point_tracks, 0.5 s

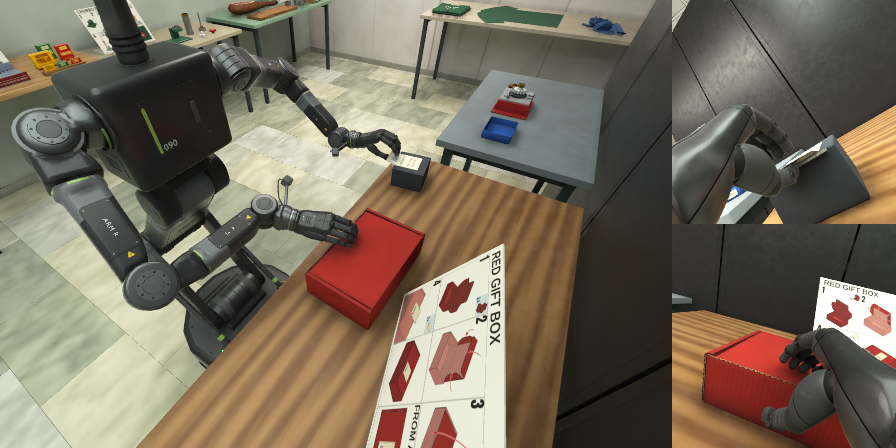R 22 21 862, 68 37 63, 69 -5 -72, 60, tips 15 10 124, 21 84 125, 4 84 125, -12 85 121, -27 87 109. L 204 -246 1113, 79 61 8, -44 46 77, 16, tips 15 -31 124, 21 -63 125, 4 -62 125, -13 -63 121, -28 -64 109. Base. Camera 712, -1 -70 -71
0: (311.3, 213.9, 0.786)
1: (333.1, 231.1, 0.891)
2: (353.6, 230.1, 0.834)
3: (0.015, 0.010, 0.124)
4: (0.021, 0.084, 0.125)
5: (0.004, 0.084, 0.125)
6: (-0.012, 0.085, 0.121)
7: (-0.027, 0.087, 0.109)
10: (366.1, 132.6, 1.103)
11: (389.4, 157.1, 1.127)
12: (395.3, 150.8, 1.099)
13: (0.015, -0.031, 0.124)
14: (0.021, -0.063, 0.125)
15: (0.004, -0.062, 0.125)
16: (-0.013, -0.063, 0.121)
17: (-0.028, -0.064, 0.109)
base: (0.000, 0.000, 0.000)

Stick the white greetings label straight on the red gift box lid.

0: (311.6, 214.8, 0.788)
1: (332.9, 231.6, 0.893)
2: (353.6, 231.0, 0.836)
6: (-0.013, 0.076, 0.120)
7: (-0.028, 0.087, 0.109)
10: (366.2, 132.7, 1.103)
11: (390.7, 155.8, 1.121)
12: (394.0, 152.2, 1.105)
13: (0.015, -0.041, 0.125)
14: (0.021, -0.054, 0.125)
15: (0.004, -0.054, 0.125)
16: (-0.013, -0.055, 0.121)
17: (-0.027, -0.055, 0.109)
